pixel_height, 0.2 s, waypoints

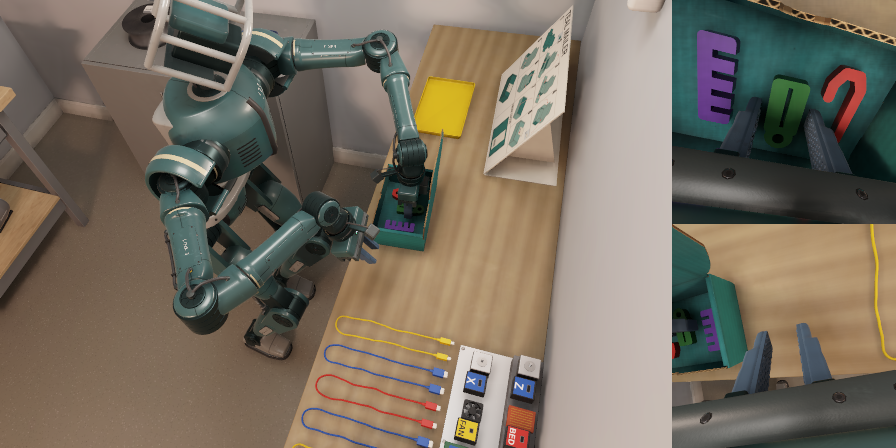R -16 1070 675, 46 89 4, -23 16 -96, 26. L 88 1178 881, 0 100 0, 23 0 97, 43. Base. Camera 1198, -7 81 58, 100 9 0

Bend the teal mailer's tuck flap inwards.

L409201039 B500500500
